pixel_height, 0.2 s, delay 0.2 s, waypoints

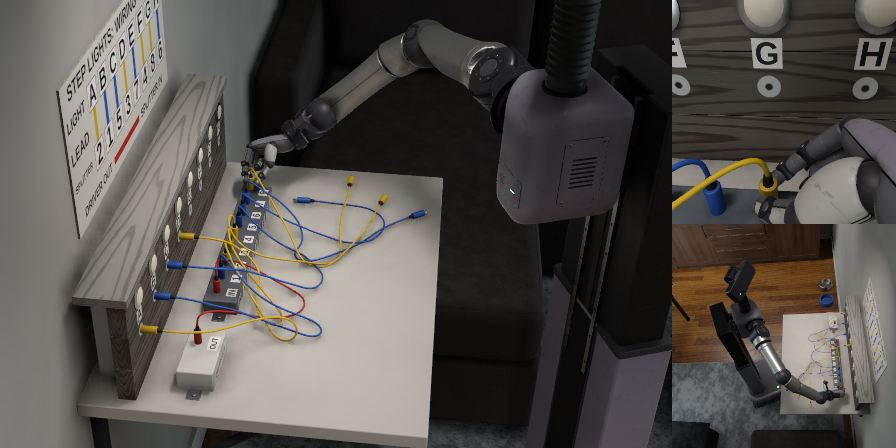R -156 1154 1840, -31 66 -69, -91 0 41, 3, tips 11 28 104, 14 49 105, 6 37 55, -8 35 49. Base. Camera 1213, 1 57 82, 100 -2 0

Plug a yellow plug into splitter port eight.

R250181053501500499497t502516495i502486495m500500498r500501498 B501500500
